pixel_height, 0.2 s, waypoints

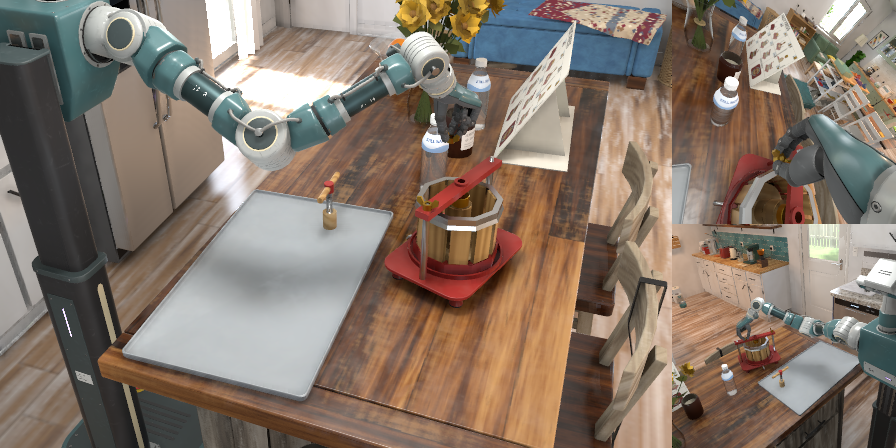R 223 643 1273, -1 100 3, 80 -1 60, 8, tips 16 35 124, 24 56 125, 7 60 126, -10 43 56, -22 42 51. Base. Camera 904, -1 56 83, 100 2 0

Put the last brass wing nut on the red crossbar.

R478135260499514500492t500520493i498495498m499487494r500500500l500500500 B500500500
